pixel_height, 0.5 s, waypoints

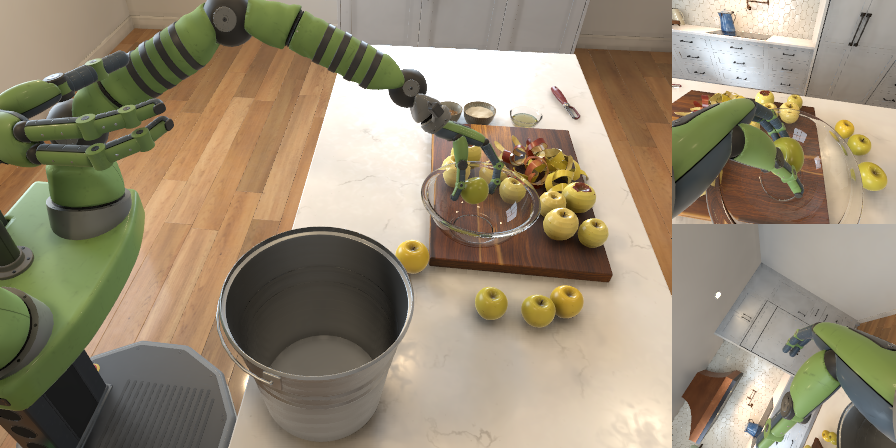R -192 242 444, 87 -10 49, 49 -5 -87, 118, tips 15 -28 141, 23 110 144, 6 110 144. L 272 719 856, 13 82 -56, -97 -1 -23, 63, tips 15 -1 146, 23 -79 144, 6 -79 144. Camera 857, -1 69 73, 100 2 0

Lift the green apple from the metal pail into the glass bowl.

R131085614 L473193127500500499485t501488502i499511498m500506499
